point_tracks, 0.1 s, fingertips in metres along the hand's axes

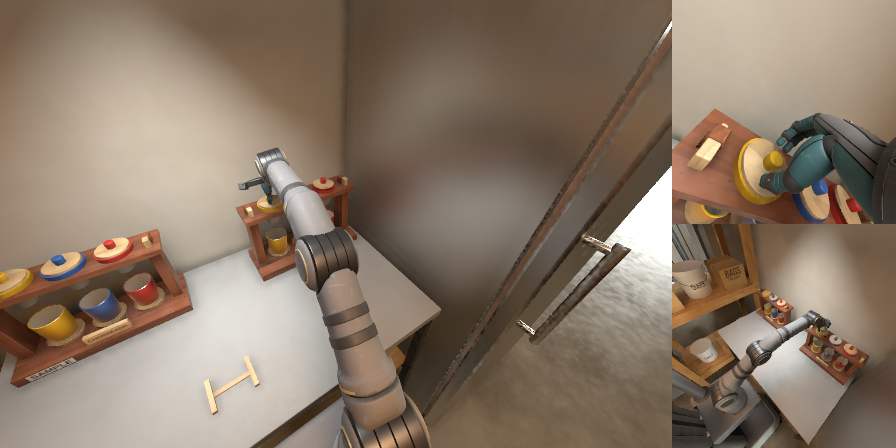R -212 -91 816, -8 67 73, -30 -72 63, 40, tips 13 10 104, 20 64 105, 6 63 105. Base. Camera 710, 0 -78 -62
0: (263.3, 162.0, 0.728)
1: (269.2, 200.6, 0.797)
2: (266.6, 188.1, 0.835)
3 thumb: (0.013, 0.010, 0.104)
4 index: (0.020, 0.064, 0.105)
5 middle: (0.006, 0.063, 0.105)
base: (0.000, 0.000, 0.000)

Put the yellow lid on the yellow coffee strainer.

0: (262.7, 149.4, 0.691)
1: (269.3, 193.0, 0.754)
2: (265.7, 176.5, 0.804)
3 thumb: (0.013, 0.000, 0.104)
4 index: (0.020, 0.076, 0.106)
5 middle: (0.006, 0.076, 0.106)
